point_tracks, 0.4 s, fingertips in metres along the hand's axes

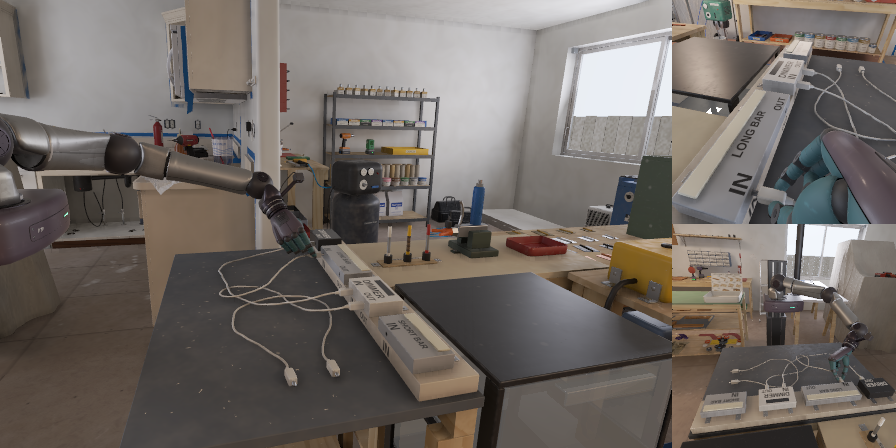R -64 75 1092, 52 78 33, 23 24 -94, 2, tips 14 34 124, 16 57 125, 7 45 63, -10 43 56, -22 41 51. Base. Camera 394, 3 -97 -25
0: (285.5, 215.7, 1.052)
1: (310.3, 250.1, 1.102)
2: (311.7, 252.7, 1.082)
3 thumb: (0.014, 0.034, 0.124)
4 index: (0.016, 0.057, 0.125)
5 middle: (0.007, 0.045, 0.063)
6 ring: (-0.010, 0.043, 0.056)
7 little: (-0.022, 0.041, 0.051)
base: (0.000, 0.000, 0.000)

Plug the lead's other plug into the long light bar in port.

0: (289.5, 215.5, 1.056)
1: (314.1, 249.8, 1.106)
2: (315.5, 252.1, 1.087)
3 thumb: (0.018, 0.052, 0.118)
4 index: (0.019, 0.040, 0.118)
6 ring: (-0.010, 0.042, 0.057)
7 little: (-0.021, 0.041, 0.052)
